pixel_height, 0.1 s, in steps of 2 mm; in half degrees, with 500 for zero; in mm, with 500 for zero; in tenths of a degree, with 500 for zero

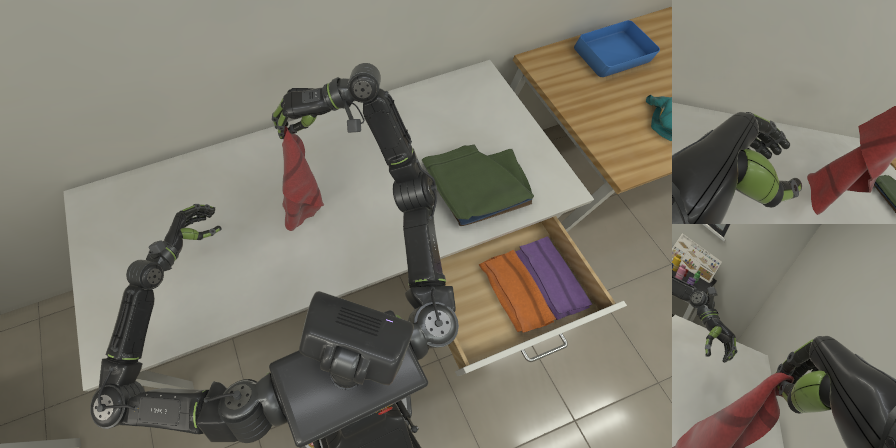R -132 781 613, -43 90 -3, -90 -44 -4, 0, tips 14 50 120, 23 57 126, 3 57 125, -13 51 121, -28 53 109. L -355 989 486, 82 42 40, 40 9 -91, 41, tips 15 -19 125, 21 -75 126, 4 -75 125, -12 -76 121, -28 -78 110. Base. Camera 2066, -2 90 43, 100 2 0

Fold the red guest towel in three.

R287132642500500500500t507528482i496476489m502490495r500501500l500501500 L212219538500500500501t501500500i500500500m500500500r500500500l500500500 B500500500
